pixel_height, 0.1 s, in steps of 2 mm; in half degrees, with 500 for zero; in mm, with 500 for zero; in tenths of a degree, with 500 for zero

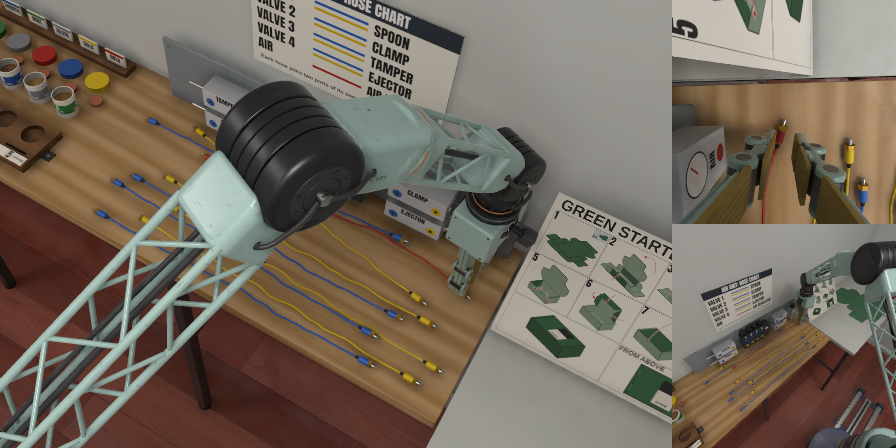R 307 1191 719, 0 100 0, -64 0 -77, 22. Base. Camera 2098, 4 82 57, 100 -5 0

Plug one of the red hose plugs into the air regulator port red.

R462278449500506500500 B500500500
